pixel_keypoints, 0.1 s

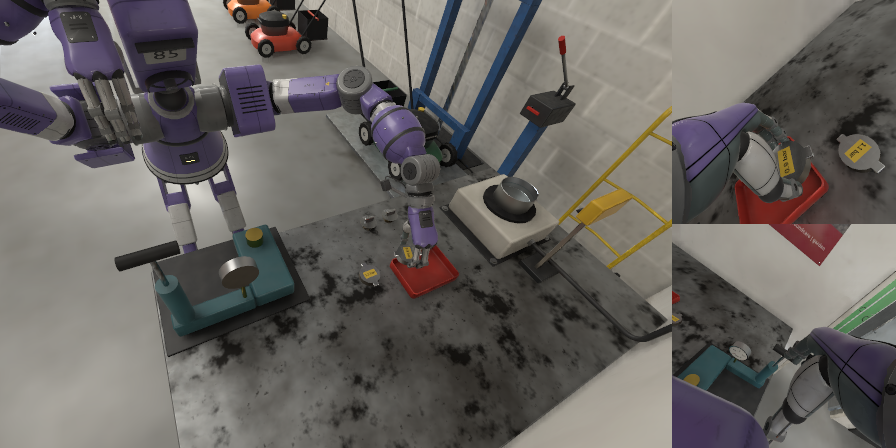R -339 -183 513, -13 60 79, 44 75 -49, 96, tips 15 -12 123, 21 106 124, 4 106 125, -13 107 122. L 191 77 830, -11 64 76, -26 -76 60, 48, tips 16 -15 124, 24 -78 125, 6 -77 125, -10 -43 56. Camera 753, 10 -64 -76

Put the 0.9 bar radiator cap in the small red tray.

R257212500 L602507513581538505591561518t504453482i497525494m500522492r500500500
